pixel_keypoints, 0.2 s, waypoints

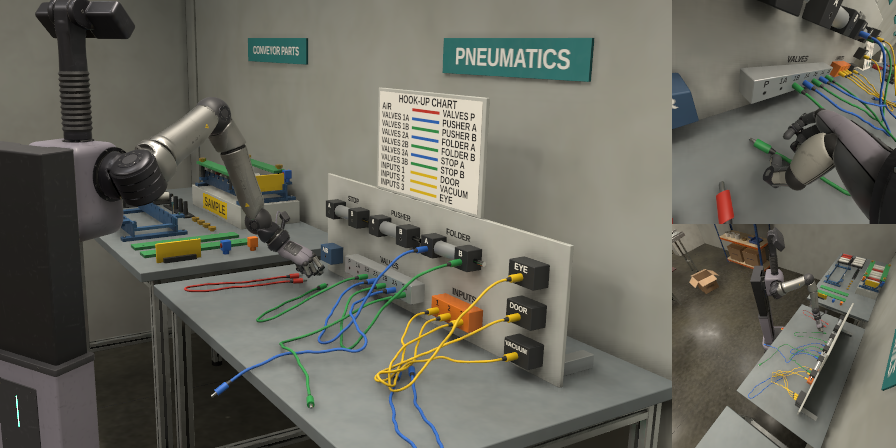R -63 132 2042, 30 76 58, 79 14 -60, 15, tips 14 20 91, 14 59 91, 5 37 62, -8 34 55. Base. Camera 1488, 1 -97 -23

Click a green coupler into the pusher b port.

R464527502475577501484579504t500500500i500500500m500500500r500500499 B500500500
